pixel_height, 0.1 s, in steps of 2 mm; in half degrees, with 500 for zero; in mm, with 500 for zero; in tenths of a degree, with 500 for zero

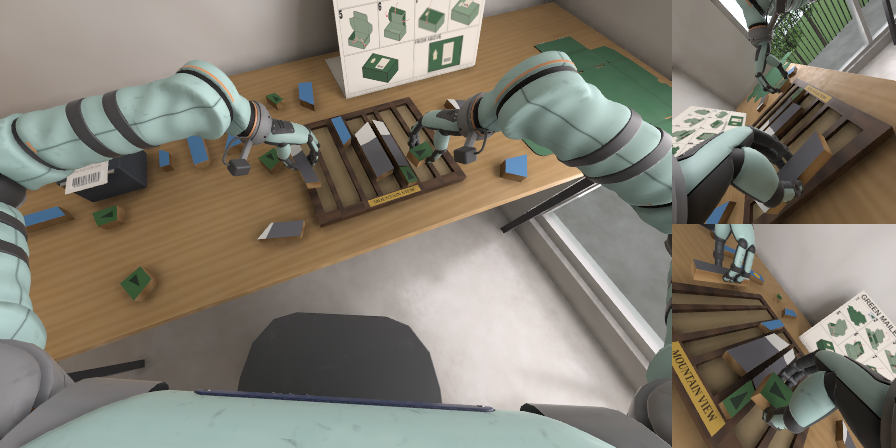R 173 363 322, 0 100 0, -52 0 85, 29, tips 13 19 104, 20 61 105, 6 61 105. L -75 371 304, 6 100 4, -90 7 -44, 21, tips 13 -23 104, 21 -56 105, 5 -56 105. Base. Camera 1239, -1 91 41, 100 1 0

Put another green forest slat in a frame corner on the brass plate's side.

R422151438500500500485t501515496i499491498m500492498 L301162434500500500485t501486496i498506498m500507498 B520464459
